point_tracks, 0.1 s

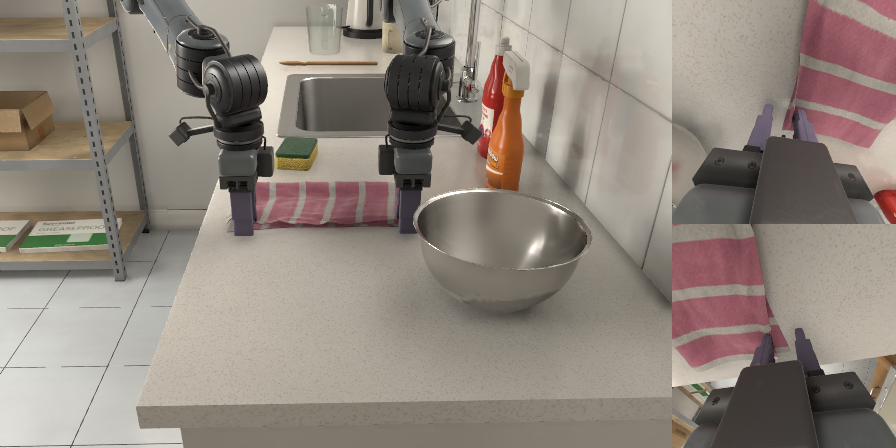R -136 -4 934, 0 88 47, 0 47 -88, 32. L 108 -8 942, 0 88 47, 0 -47 88, 32. Camera 444, 0 -89 -46
0: (239.0, 144.6, 0.878)
1: (246.5, 212.2, 0.957)
2: (242.1, 228.2, 0.911)
10: (410.3, 142.9, 0.886)
11: (404.4, 209.9, 0.965)
12: (407.9, 225.9, 0.919)

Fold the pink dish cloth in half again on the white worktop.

0: (238.1, 148.4, 0.870)
1: (245.7, 216.7, 0.948)
2: (241.2, 232.8, 0.902)
10: (411.8, 146.7, 0.878)
11: (405.7, 214.3, 0.956)
12: (409.3, 230.5, 0.910)
